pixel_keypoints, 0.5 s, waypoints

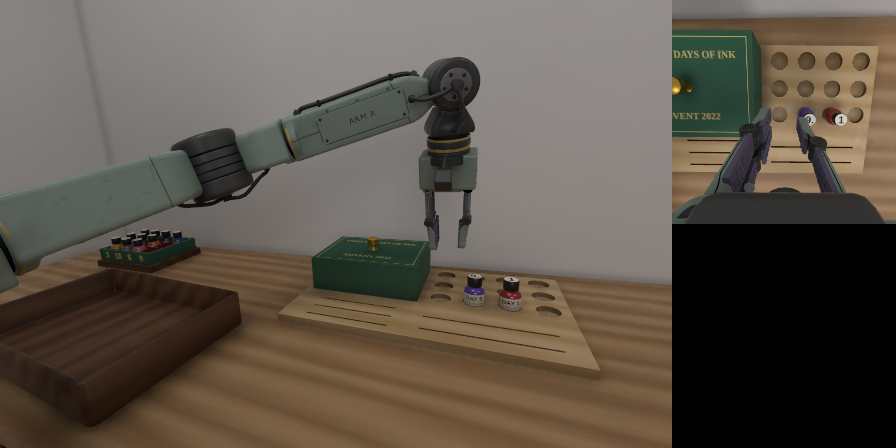R 195 21 570, 14 90 42, 92 4 -40, 33. Base. Camera 293, -6 -97 -23

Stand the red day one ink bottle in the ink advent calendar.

R678433426655536432691539430 B500500500
